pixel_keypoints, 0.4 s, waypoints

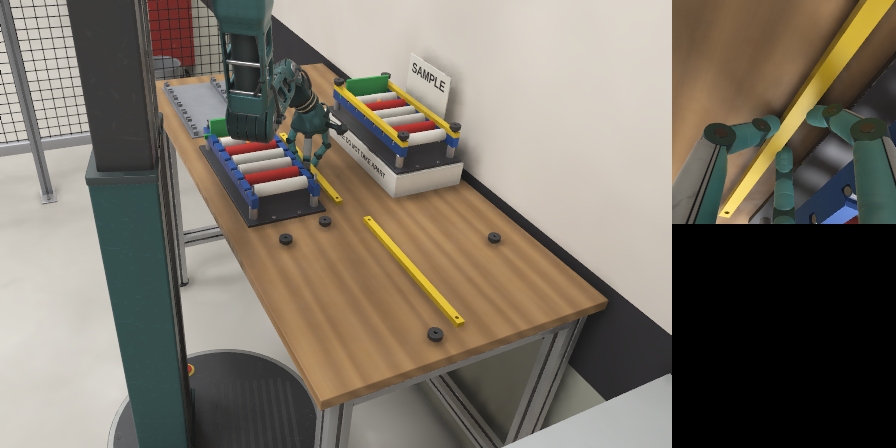R -68 -154 1510, -6 82 57, -89 21 -40, 34, tips 0 -13 153, 28 16 153, -26 15 154. Base. Camera 756, 7 -82 -57

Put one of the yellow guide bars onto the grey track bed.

R474338498479402496465406499t500513495i498499500m504498499 B500500500
